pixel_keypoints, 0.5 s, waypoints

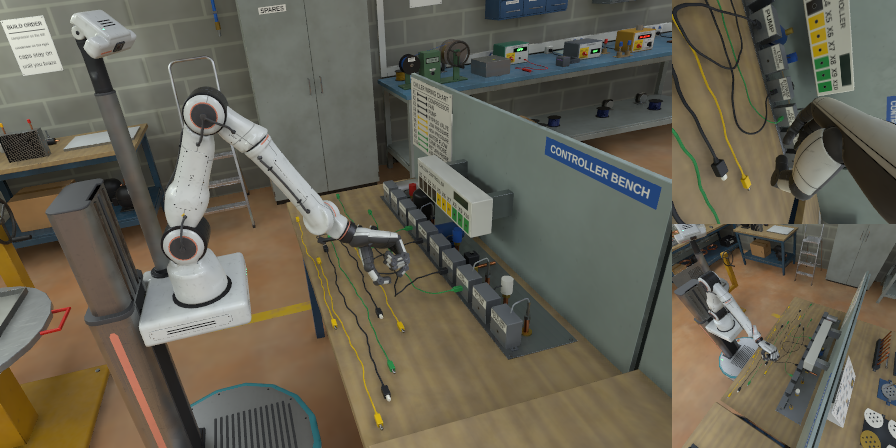R 176 166 1345, 44 90 -6, 83 -38 41, 11, tips 24 44 155, 25 89 157, 9 62 106, -14 57 94, -30 55 85. Base. Camera 912, -11 -88 -47

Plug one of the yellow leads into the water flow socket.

R549559460557622460564619455t500501500i500500500m500500500r500501500l501500499 B500500500
